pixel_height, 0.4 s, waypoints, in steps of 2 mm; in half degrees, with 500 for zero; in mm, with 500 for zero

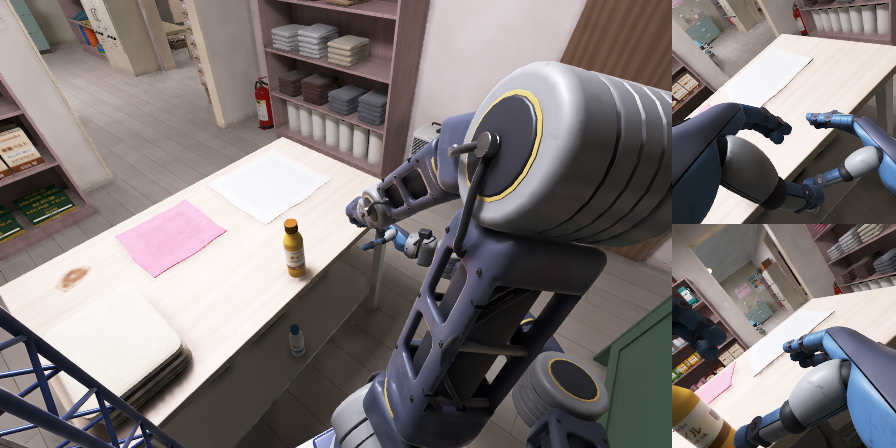R 66 571 572, -99 6 -10, -10 0 99, 81, tips 13 -10 103, 18 88 104, 3 89 105, -11 90 102. L 76 504 529, 25 95 20, 64 0 -77, 58, tips 12 -4 104, 20 -74 105, 6 -74 105, -9 -34 55. Camera 1398, 0 69 73, 100 0 0

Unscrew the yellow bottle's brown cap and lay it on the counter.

R348234414500498499500t500500500i500502500m500500500 L332212471492551515501i500500500r500500499
